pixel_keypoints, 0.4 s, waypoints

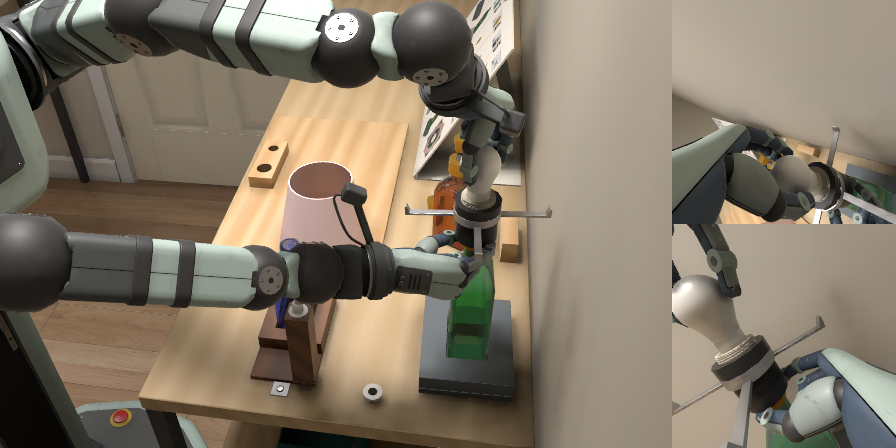R 164 25 833, 66 -33 67, 74 41 -53, 16, tips 15 20 104, 20 58 106, 6 38 52, -8 37 47. L 161 -66 762, 6 77 64, -62 52 -58, 41, tips 13 -13 104, 20 -66 105, 5 -66 106, -8 -33 55. Base. Camera 1545, -5 -77 -64

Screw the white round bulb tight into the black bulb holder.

R576586499628521494643532503t502532487i498468485m500500500r500500500 L655259499634421509658396490t501483497i499508498m500510498r500499498 B500500500
